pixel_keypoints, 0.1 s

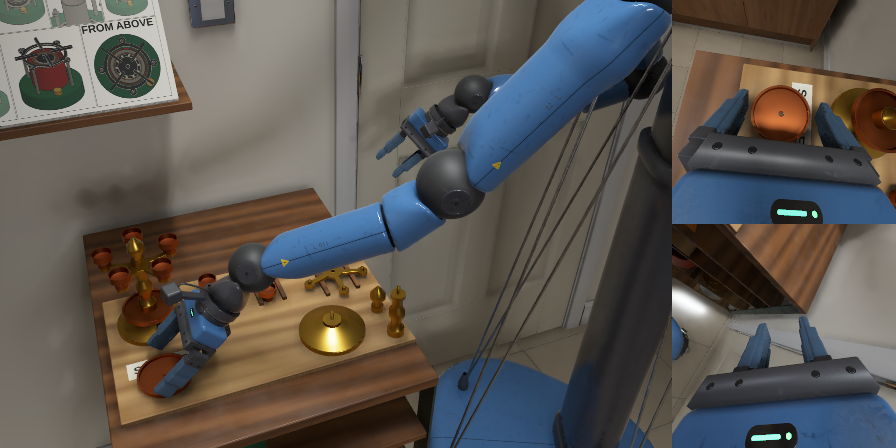R 115 -130 1421, -70 57 43, -68 -71 -17, 42. L -276 222 1063, -68 70 23, -32 -56 77, 94. Base. Camera 845, 0 -81 -59

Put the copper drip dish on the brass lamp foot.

R596354500 L375638505 B500500500
